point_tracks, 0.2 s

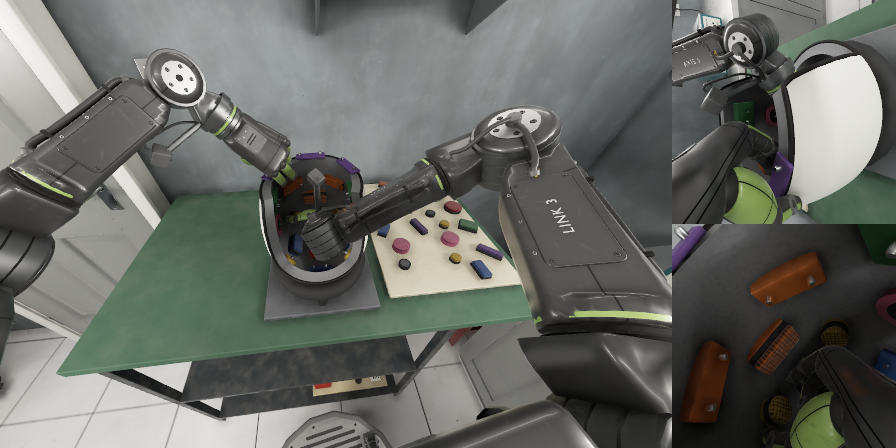R -99 -18 584, -75 -3 66, 65 -18 74, 25, tips 15 20 124, 15 76 125, 6 44 71, -10 41 62, -22 39 56. L -126 -108 489, 9 13 99, -85 -51 14, 15, tips 14 -29 124, 24 -59 125, 5 -59 124, -10 -43 56, -22 -42 51. Base. Camera 511, 0 -73 -68
0: (331.4, 216.6, 0.505)
1: (290.4, 217.5, 0.568)
2: (303.7, 214.7, 0.601)
3: (0.015, 0.020, 0.124)
4: (0.015, 0.076, 0.125)
5: (0.006, 0.044, 0.071)
6: (-0.010, 0.041, 0.062)
7: (-0.022, 0.039, 0.056)
10: (252.7, 148.9, 0.370)
11: (270.9, 170.0, 0.491)
12: (283.9, 177.6, 0.487)
13: (0.014, -0.029, 0.124)
14: (0.024, -0.059, 0.125)
15: (0.005, -0.059, 0.124)
16: (-0.010, -0.043, 0.056)
17: (-0.022, -0.042, 0.051)
base: (0.000, 0.000, 0.000)

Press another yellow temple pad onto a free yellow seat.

0: (335.1, 216.7, 0.499)
1: (293.9, 217.4, 0.563)
2: (305.9, 214.9, 0.593)
3: (0.015, 0.026, 0.124)
4: (0.015, 0.072, 0.125)
5: (0.006, 0.043, 0.074)
6: (-0.010, 0.041, 0.066)
7: (-0.021, 0.039, 0.060)
10: (253.8, 150.0, 0.371)
11: (274.4, 172.7, 0.491)
12: (282.0, 177.2, 0.488)
13: (0.022, -0.083, 0.091)
14: (0.019, -0.033, 0.111)
15: (0.005, -0.036, 0.110)
16: (-0.010, -0.042, 0.056)
